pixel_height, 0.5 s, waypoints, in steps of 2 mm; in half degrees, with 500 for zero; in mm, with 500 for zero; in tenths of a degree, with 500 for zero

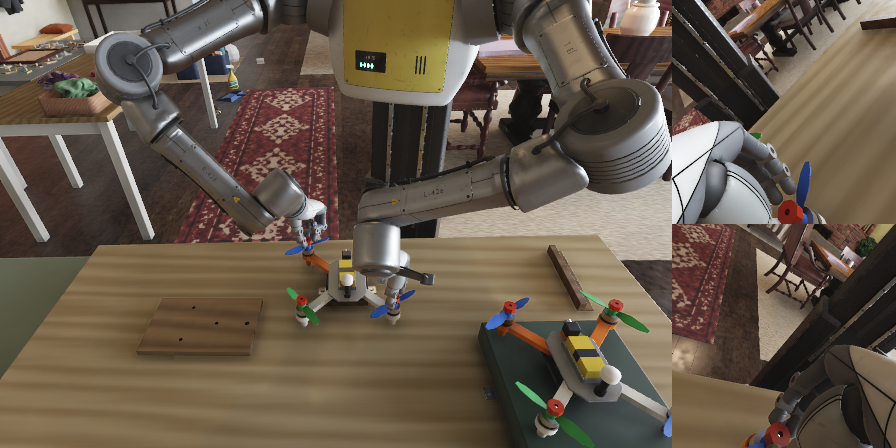R -89 629 791, 0 100 1, 46 0 89, 15, tips 16 35 133, 25 67 135, 6 65 134, -11 44 67. L 104 629 595, 0 100 -1, -32 -1 -95, 30, tips 15 -28 134, 25 -75 135, 7 -75 135, -11 -43 68. Base. Camera 1532, -2 59 80, 100 3 0

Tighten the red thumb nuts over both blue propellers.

R306238452500617500485t501518494i499489496m500493497r500501494 L394295452500380501501t500500500i500500500m500500500r500500503 B500500500
